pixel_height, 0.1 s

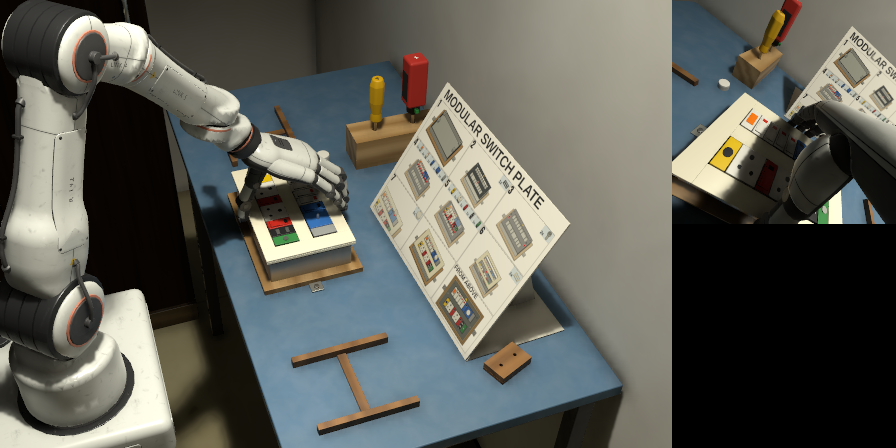R -96 1085 1249, -1 100 1, 95 0 32, 136, tips 21 -23 171, 30 160 169, 6 160 172, -18 160 167, -40 151 142. Base. Camera 1155, 0 67 74, 100 1 0

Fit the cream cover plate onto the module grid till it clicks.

R288204069t497534505i500476507m501483503r501488504 B500500500
